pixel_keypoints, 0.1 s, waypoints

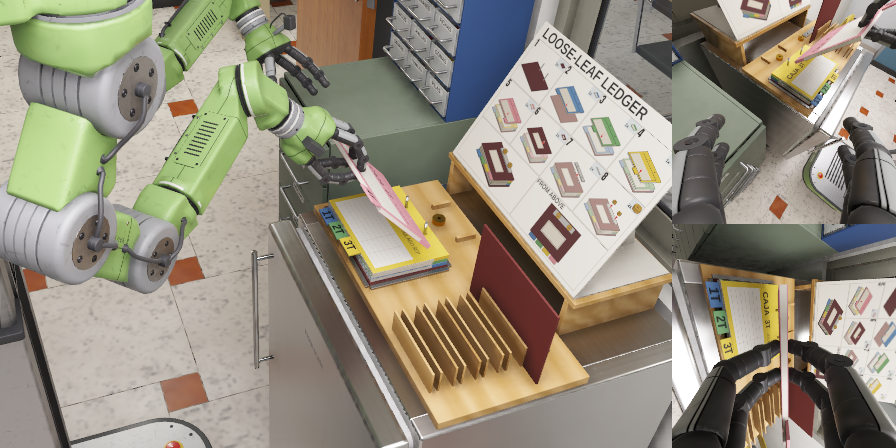R 26 -101 1364, 64 38 67, 68 -69 -26, 1, tips 19 -9 146, 18 9 146, -18 8 146, -18 -9 146. L -76 -247 1579, 52 85 11, -54 42 -73, 126, tips 18 74 147, 18 -74 147, -18 -74 147, -18 74 147. Base. Camera 1015, 5 -76 -65

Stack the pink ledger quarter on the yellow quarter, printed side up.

R454394522508427514514415513t500523487i500465478m500467478r500534478 L428229500438327500481293500 B500500500
